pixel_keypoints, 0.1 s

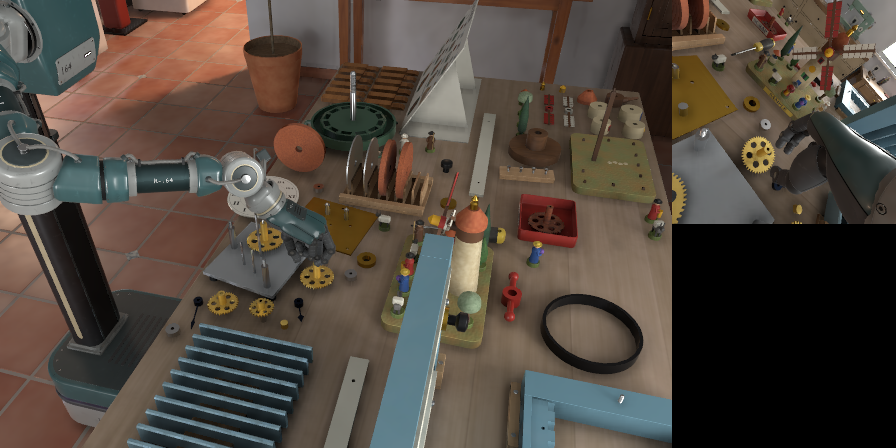R -54 62 1117, 2 79 62, 100 3 -7, 25, tips 15 27 124, 24 67 125, 6 67 125, -10 40 66, -21 39 59. Base. Camera 1622, -2 -79 -62

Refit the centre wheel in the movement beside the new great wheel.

R472474507464548507485549507t500500500m500499500r500500500l500500500
